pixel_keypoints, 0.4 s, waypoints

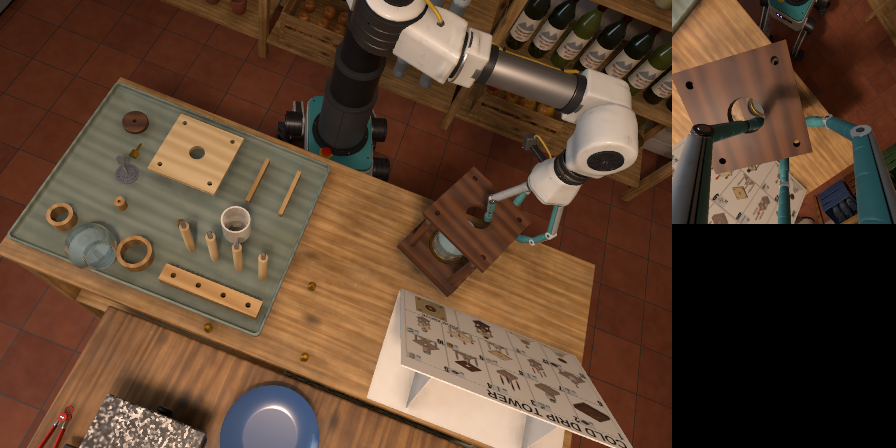R 343 -9 972, -17 38 91, 99 8 15, 68, tips 0 -39 200, 35 21 200, -35 21 200. Base. Camera 1037, 15 -38 -91

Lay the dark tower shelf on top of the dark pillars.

R701453506651490506685495504t500515498i484489497m517489497 B500500500
